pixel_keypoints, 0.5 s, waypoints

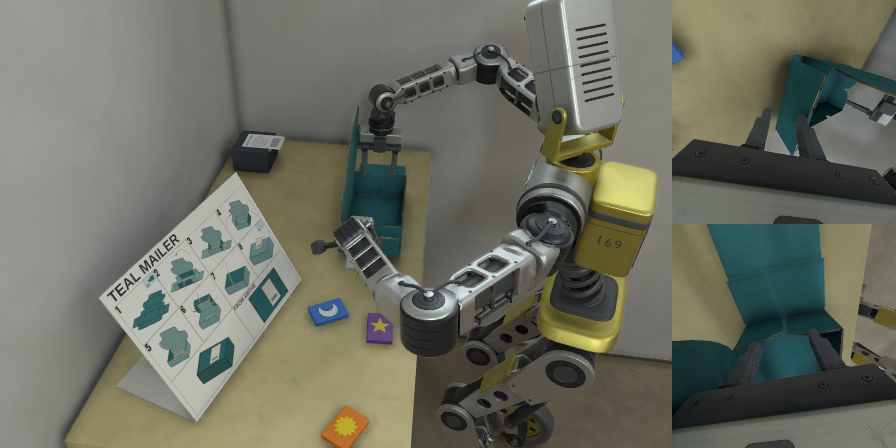R 118 -145 1610, -1 84 54, 99 7 -10, 66. L 67 58 1328, 17 16 97, 11 -98 14, 34. Base. Camera 960, 0 -79 -62

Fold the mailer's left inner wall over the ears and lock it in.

R543367507525425508559427506 L520530513531501511526562514 B500500500
